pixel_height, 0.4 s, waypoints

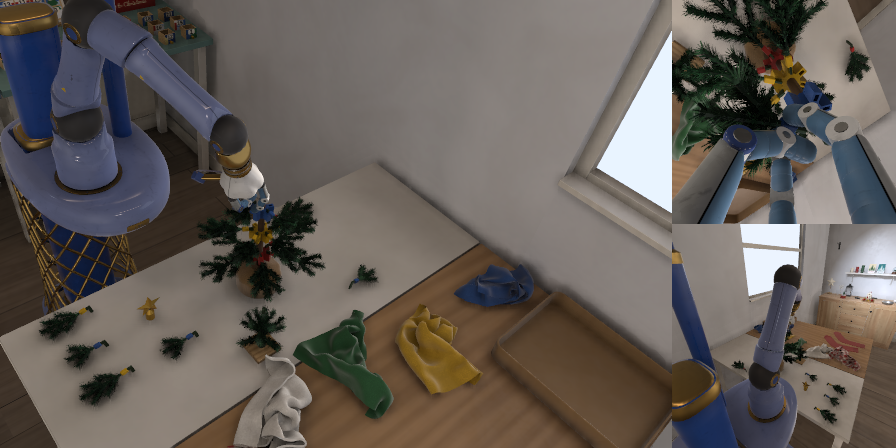R -83 898 983, 15 95 27, 48 -31 82, 10, tips 0 19 120, 9 2 147, -10 2 147. Base. Camera 1211, 9 68 72, 99 -13 0

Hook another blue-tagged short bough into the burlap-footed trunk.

R250208300501500500502t500500500i479497488m521497489 B500500500
